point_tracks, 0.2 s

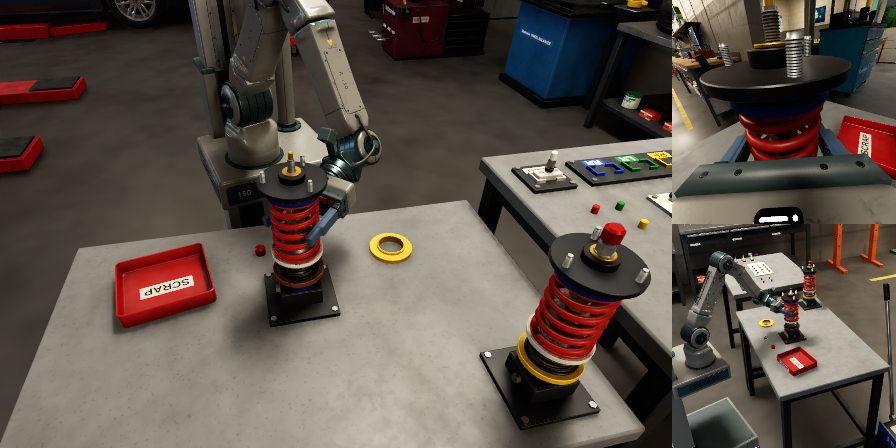R -76 6 706, -53 67 -52, -84 -34 42, 79. Base. Camera 618, 0 -79 -62
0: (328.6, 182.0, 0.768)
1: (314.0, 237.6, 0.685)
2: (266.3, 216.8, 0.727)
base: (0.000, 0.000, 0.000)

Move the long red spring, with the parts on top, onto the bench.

0: (328.6, 170.6, 0.753)
1: (311.0, 224.9, 0.672)
2: (267.4, 206.5, 0.710)
